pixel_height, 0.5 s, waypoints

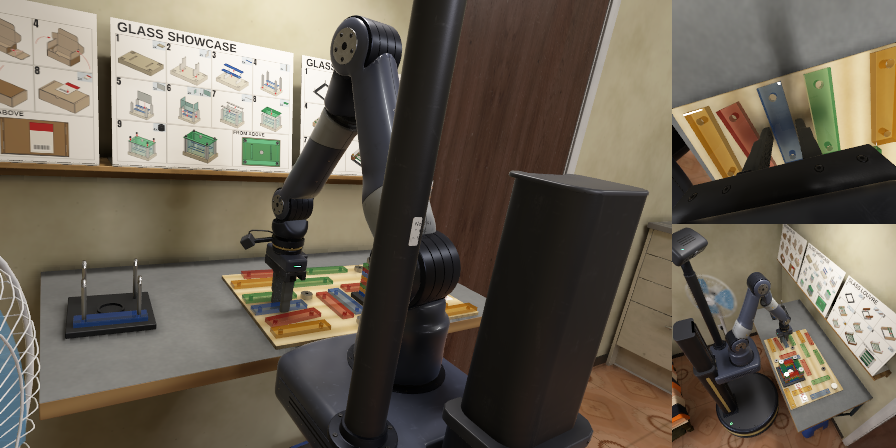R -64 437 922, -1 100 1, -52 -1 85, 34. Base. Camera 463, 3 26 97, 99 -14 0

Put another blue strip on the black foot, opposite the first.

R280295039500500500485 B500500500
